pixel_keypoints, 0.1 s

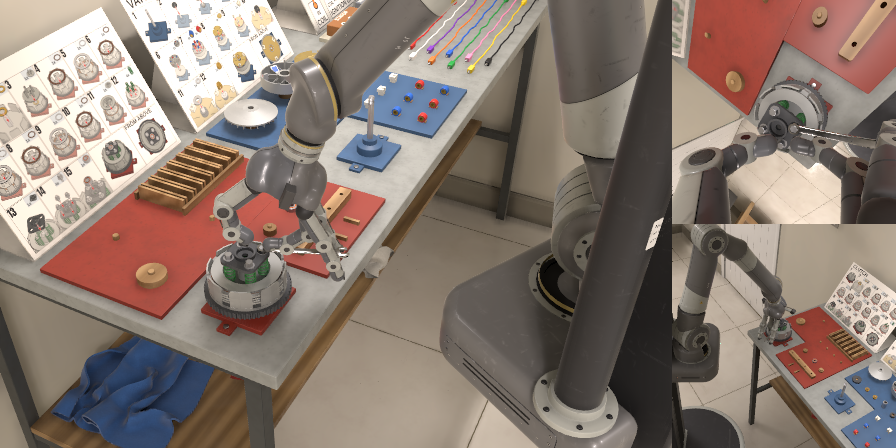R -118 30 1162, -38 74 56, 93 27 26, 15, tips 0 -20 158, 30 125 157, 0 18 161, -30 124 157. Base. Camera 862, 1 -79 -61

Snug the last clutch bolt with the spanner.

R442428506409521507435527507t500500500i500501498m500501500r500500501
